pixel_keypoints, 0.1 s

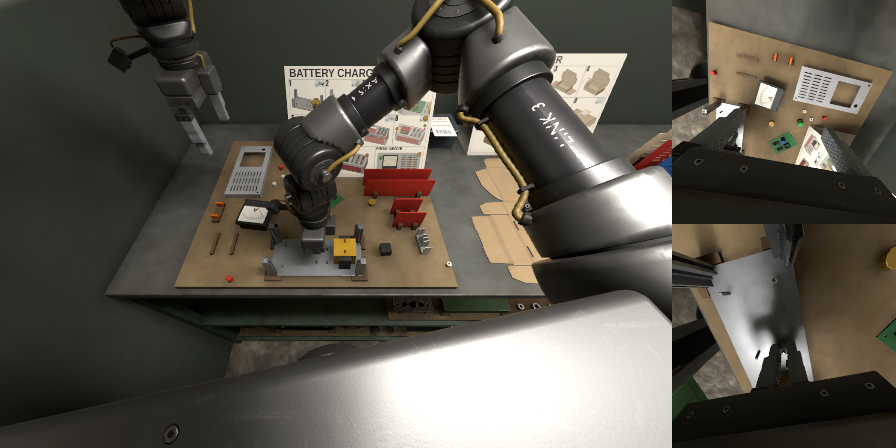R -47 57 574, -1 58 82, 0 -82 58, 11. L -251 -193 474, 0 57 82, 0 -82 57, 110. Base. Head -11 55. Camera 544, 0 -57 -82

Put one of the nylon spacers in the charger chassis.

R477492507480538511481528501 L347260499 B500500500
